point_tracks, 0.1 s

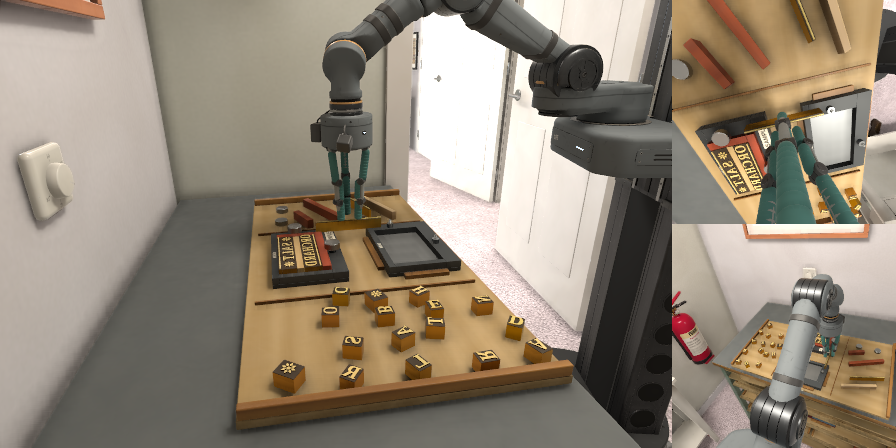R 26 -26 892, 3 93 37, 78 -25 57, 25. Base. Camera 1182, -3 -93 -37
0: (346.3, 153.5, 0.848)
1: (339.3, 213.1, 0.879)
2: (355.9, 208.0, 0.905)
base: (0.000, 0.000, 0.000)

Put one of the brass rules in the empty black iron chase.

0: (346.4, 159.0, 0.852)
1: (339.5, 218.3, 0.883)
2: (356.0, 213.0, 0.909)
